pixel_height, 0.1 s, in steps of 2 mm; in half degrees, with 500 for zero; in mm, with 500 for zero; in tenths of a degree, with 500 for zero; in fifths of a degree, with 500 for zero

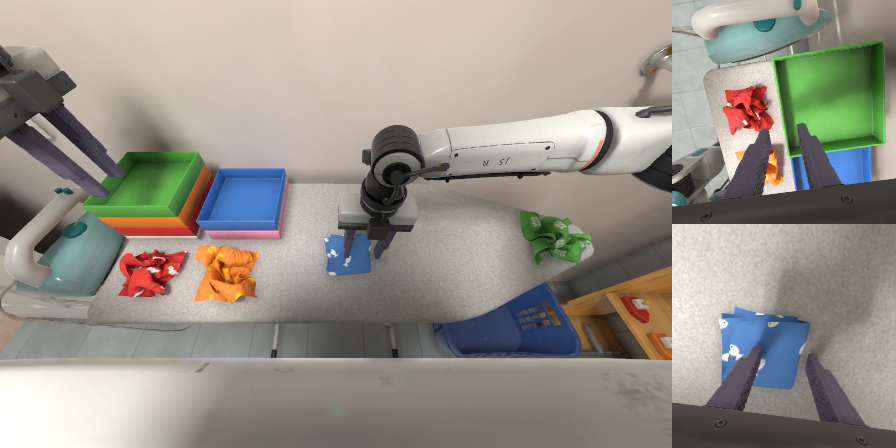R 59 447 238, -7 100 0, 100 7 0, 58. L -390 266 278, 0 100 0, 1 0 100, 36. Base. Head 0 55. Camera 1344, 0 82 57, 100 0 0

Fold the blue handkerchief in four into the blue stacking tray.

R361251447 B500500500 E500500
